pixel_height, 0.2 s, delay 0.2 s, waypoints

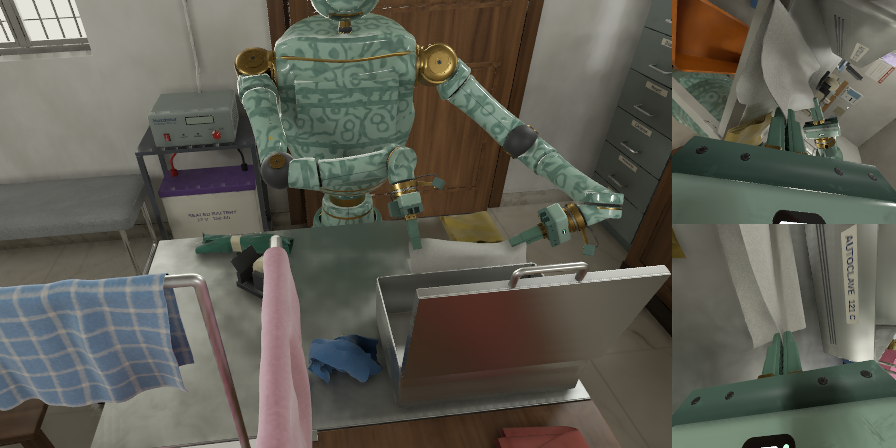R 172 705 870, 18 76 -62, 5 -64 -77, 2. L 412 708 873, -88 47 -4, -43 -84 -31, 2. Base. Camera 769, -2 59 81, 100 3 0

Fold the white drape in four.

R418235105517502501501 L521233101531470508501 B500500500
